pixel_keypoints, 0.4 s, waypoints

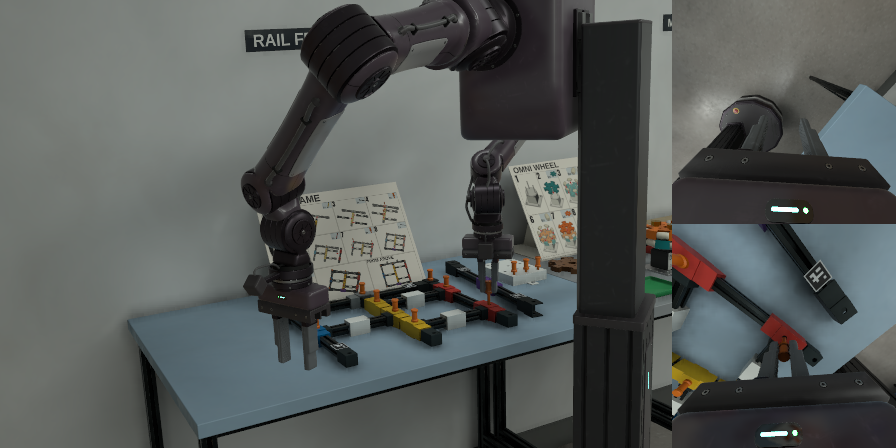R 352 145 1731, 6 98 21, 94 1 -34, 15. L -61 211 1181, 6 98 21, -78 -9 62, 44. Base. Camera 602, -6 -98 -21

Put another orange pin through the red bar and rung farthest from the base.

R650534503646608502655609505 L455589500 B500500500
